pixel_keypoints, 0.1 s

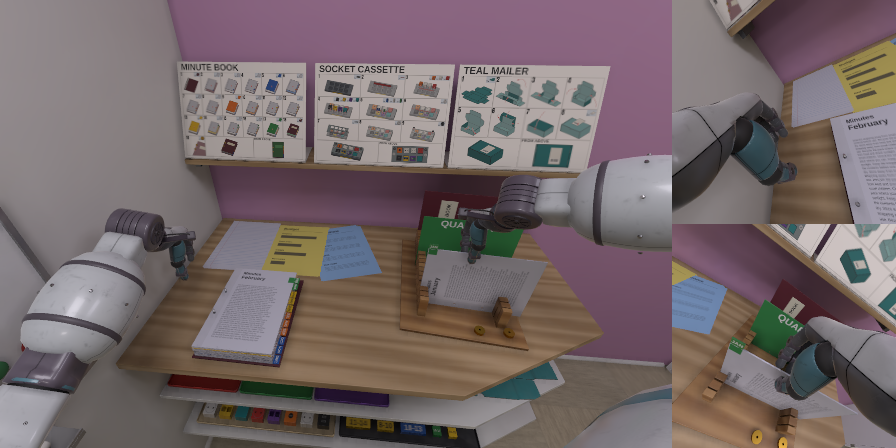R 360 77 801, 0 83 56, 21 -55 81, 15, tips 21 40 153, 34 75 154, 9 76 154. L -429 117 860, -1 80 61, 25 59 -77, 52, tips 21 -22 153, 30 -94 154, 6 -94 154. Base. Head -26 34. Camera 734, 0 -83 -56

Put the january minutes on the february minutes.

R644490507633553503631538511t500499500i500500500m500500500 L336511500348575496351546504t500500500i500500500m500500500 B500500500
